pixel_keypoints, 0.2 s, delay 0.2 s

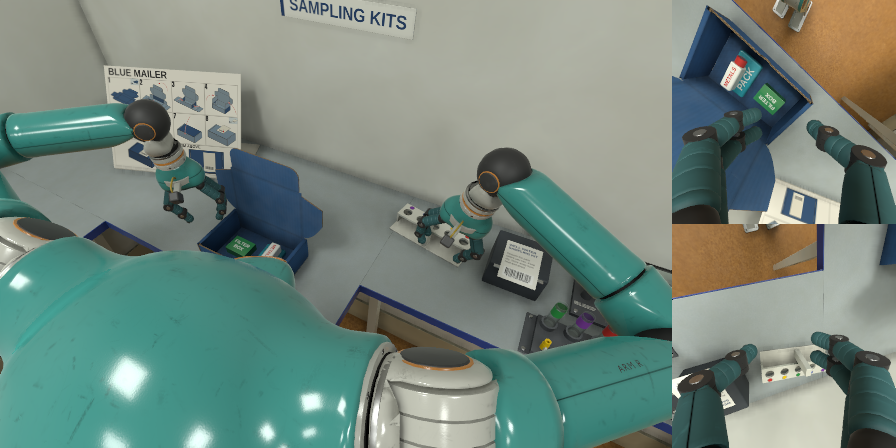R 211 43 739, -14 50 86, -79 -58 21, 59, tips 0 -39 145, 12 38 147, -12 37 146. L -288 -23 809, 14 65 75, -98 21 1, 50, tips 0 34 145, 12 -33 146, -12 -33 146. Base. Camera 724, -1 -69 -72

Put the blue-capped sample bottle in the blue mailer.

R630484501622549500586512501t500500500i500500500m500500500 L343421501350488501384477501t500500500i500500500 B516457516
